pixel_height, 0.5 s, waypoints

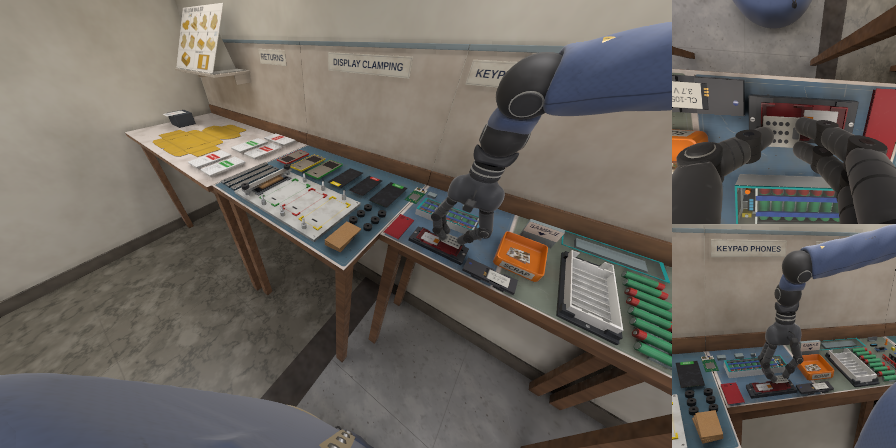R 317 417 442, -2 100 2, -77 -3 63, 23, tips 0 -23 176, 15 22 178, -15 22 178. Camera 470, 0 65 76, 100 0 0

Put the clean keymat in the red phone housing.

R450238045500500500485t500511496i500491497m500491497
